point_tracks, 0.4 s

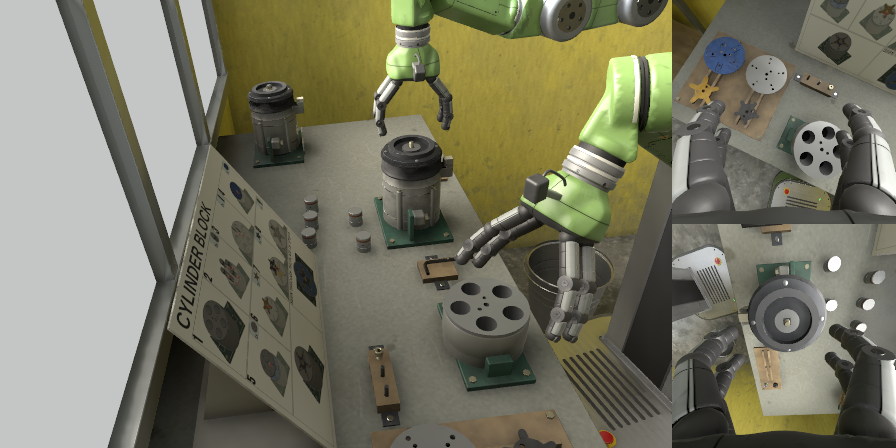R 146 -194 1004, 8 82 57, -100 9 0, 102, tips 19 -59 147, 18 59 147, -18 59 147, -18 -59 147. L 213 79 628, -42 86 30, -48 -49 72, 126, tips 18 74 147, 18 -74 147, -18 -74 147, -18 74 147. Base. Camera 637, -8 -82 -57
0: (411.7, 58.4, 0.935)
1: (443.3, 118.0, 1.004)
2: (379.5, 124.1, 1.004)
3: (0.019, -0.059, 0.147)
4: (0.018, 0.059, 0.147)
5: (-0.018, 0.059, 0.147)
6: (-0.018, -0.059, 0.147)
10: (569.5, 202.1, 0.593)
11: (472.4, 256.6, 0.681)
12: (562.5, 328.5, 0.576)
13: (0.018, 0.074, 0.147)
14: (0.018, -0.074, 0.147)
15: (-0.018, -0.074, 0.147)
16: (-0.018, 0.074, 0.147)
base: (0.000, 0.000, 0.000)

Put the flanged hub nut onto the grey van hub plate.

0: (415.7, 61.5, 1.025)
1: (440.7, 116.5, 1.089)
2: (393.9, 118.4, 1.107)
3: (0.019, -0.049, 0.147)
4: (0.018, 0.041, 0.142)
5: (-0.018, 0.040, 0.142)
6: (-0.018, -0.040, 0.142)
10: (569.9, 201.1, 0.593)
11: (472.7, 255.7, 0.682)
12: (562.9, 327.4, 0.576)
